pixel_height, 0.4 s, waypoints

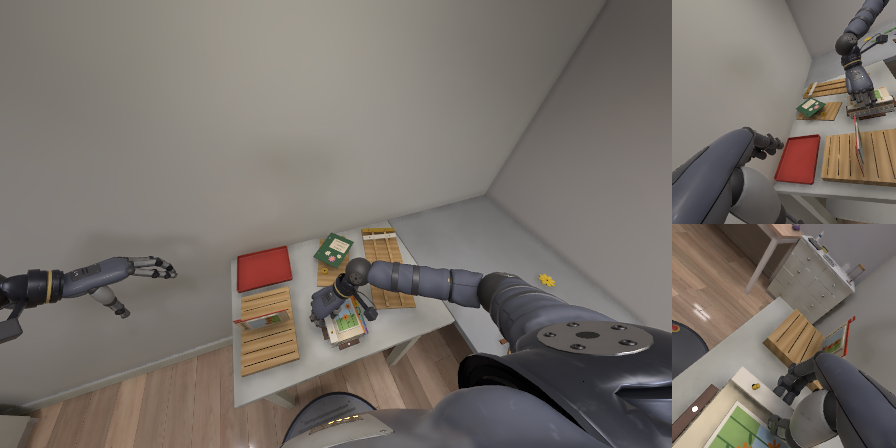R -27 710 255, 1 100 4, -91 2 -41, 18, tips 15 29 124, 24 63 125, 6 61 125, -10 41 59, -22 41 53. L -434 490 234, 23 97 8, -64 21 -74, 96, tips 15 12 123, 21 -106 124, 4 -106 125, -13 -107 122, -28 -104 102. Base. Camera 771, 0 74 68, 100 0 0

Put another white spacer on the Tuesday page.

R326318058500500500505t500497500i500503500m500503500r500500500l500500500 B500500500
